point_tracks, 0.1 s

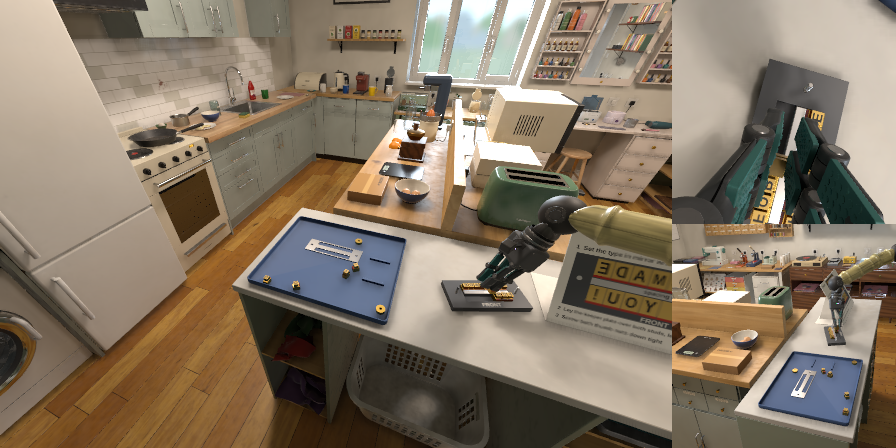R 418 153 704, -36 75 55, 3 -59 81, 13. Base. Camera 1507, 0 -81 -59
0: (523.4, 248.9, 0.637)
1: (492.3, 284.5, 0.690)
2: (486.7, 275.1, 0.717)
base: (0.000, 0.000, 0.000)

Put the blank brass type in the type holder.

0: (523.9, 252.9, 0.642)
1: (493.1, 287.5, 0.697)
2: (488.1, 279.4, 0.720)
